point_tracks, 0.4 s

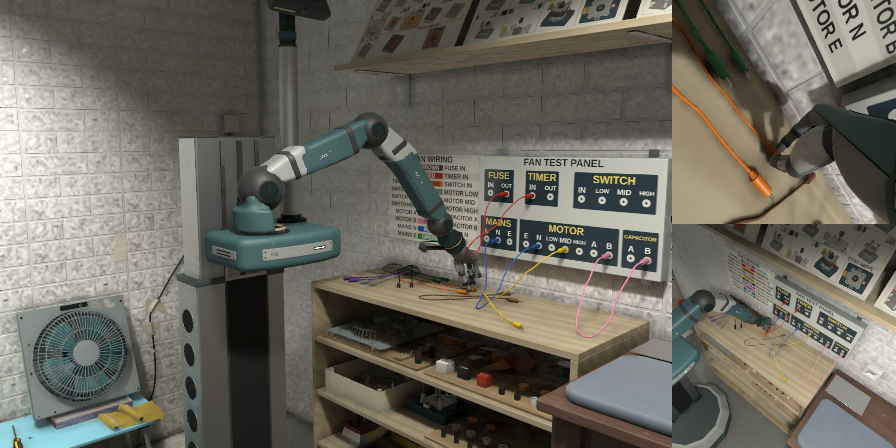R 410 190 1836, 19 98 -3, 70 -11 70, 0, tips 15 35 124, 16 56 126, 7 44 72. Base. Camera 457, -1 -99 -14
0: (462.2, 246.9, 1.840)
1: (468.2, 286.3, 1.829)
2: (471.8, 285.0, 1.843)
3: (0.015, 0.035, 0.124)
4: (0.016, 0.056, 0.126)
5: (0.007, 0.044, 0.072)
base: (0.000, 0.000, 0.000)

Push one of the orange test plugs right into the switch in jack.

0: (454.4, 249.2, 1.854)
1: (468.8, 286.4, 1.833)
2: (471.0, 285.0, 1.850)
3: (0.016, 0.044, 0.122)
4: (0.018, 0.047, 0.122)
5: (0.007, 0.044, 0.069)
